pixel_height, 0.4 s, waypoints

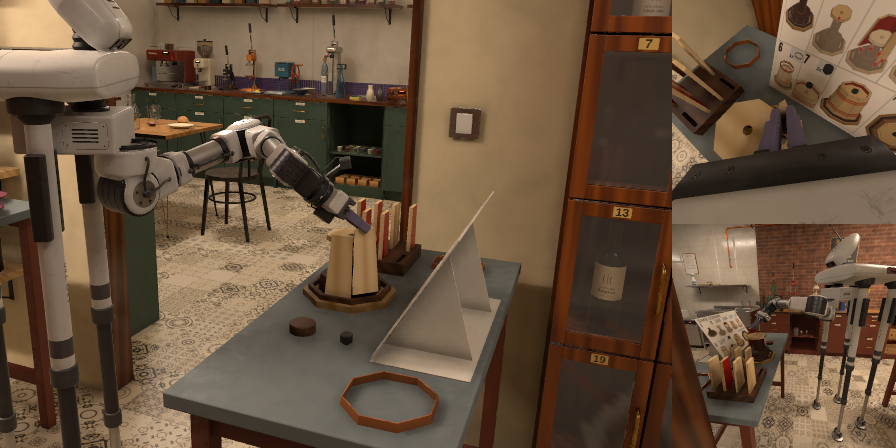R 72 398 1380, 73 63 25, 40 -10 -91, 9. Base. Camera 587, 1 27 96, 100 -3 0

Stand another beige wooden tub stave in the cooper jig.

R361231175499500500491 B500500500
